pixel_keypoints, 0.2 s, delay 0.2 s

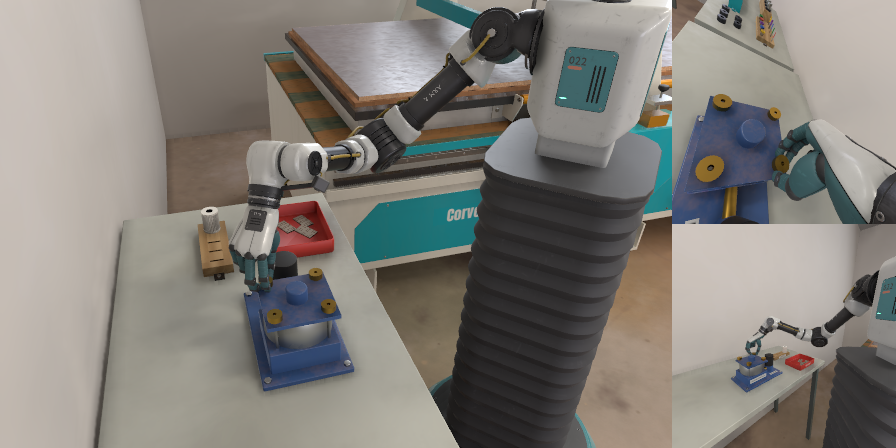R -131 105 991, 1 85 53, -26 51 -82, 17, tips 14 30 124, 24 63 125, 5 62 125, -10 40 60, -21 40 54. Base. Camera 754, -1 -85 -53

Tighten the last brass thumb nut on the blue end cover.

R424502498435580488424585510t504529488i497485494m500486494r500501497l500501498 B500500500
